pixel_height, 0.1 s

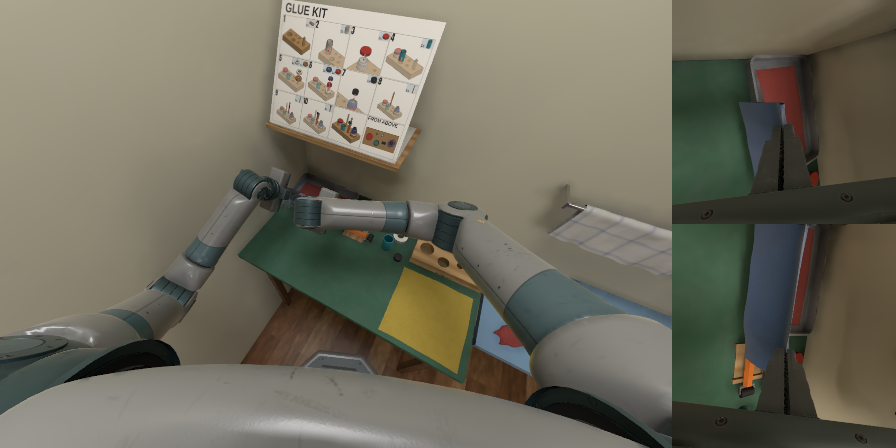R -1 627 505, 25 74 62, 36 -67 65, 2. L -150 626 587, 27 75 61, 36 -67 65, 2. Base. Head 6 54. Camera 800, 0 81 58, 100 0 0

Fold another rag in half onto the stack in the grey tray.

R332203173503500499498 L292186175503499499498 B500500500
